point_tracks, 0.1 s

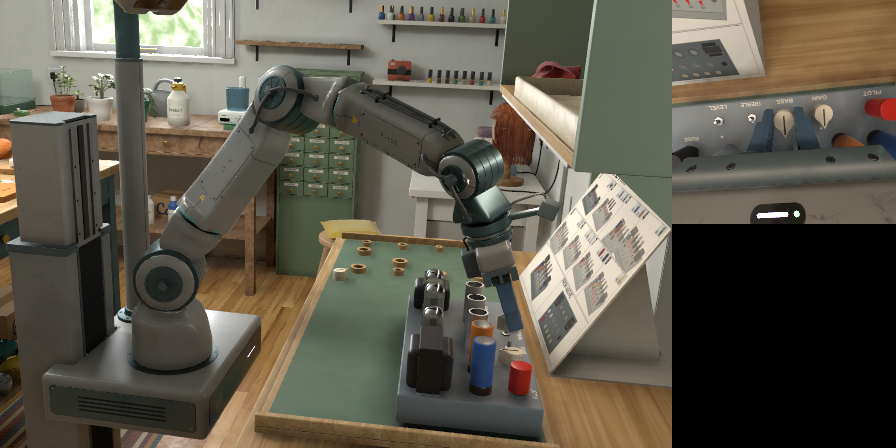R 253 133 998, 31 93 21, -15 26 -95, 23. Base. Camera 496, 4 -96 -28
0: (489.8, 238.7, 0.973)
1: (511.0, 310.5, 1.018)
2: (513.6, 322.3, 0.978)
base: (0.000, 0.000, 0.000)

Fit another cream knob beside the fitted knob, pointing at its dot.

0: (489.7, 241.7, 0.973)
1: (511.5, 316.4, 1.008)
2: (512.7, 322.0, 0.989)
